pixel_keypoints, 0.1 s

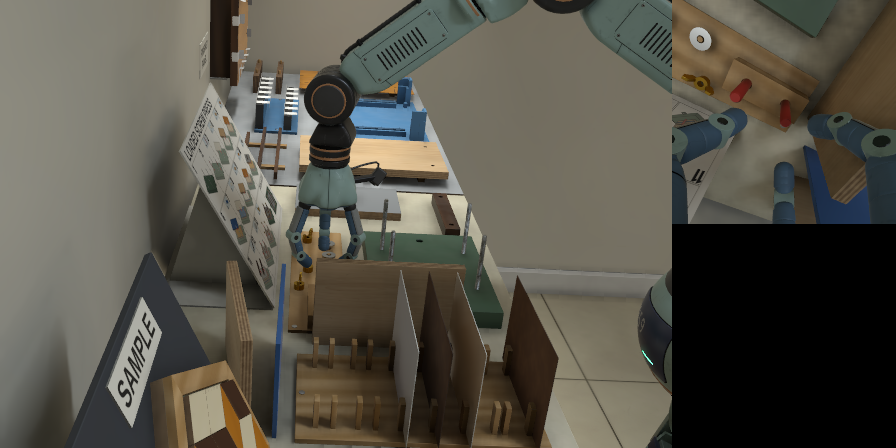R -18 47 1297, -6 92 40, 2 40 -92, 51, tips 0 -41 147, 26 15 147, -26 15 147. Base. Camera 671, 7 -92 -40

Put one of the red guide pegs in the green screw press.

R489440500485536496486561505t500512500i495497500m505497500
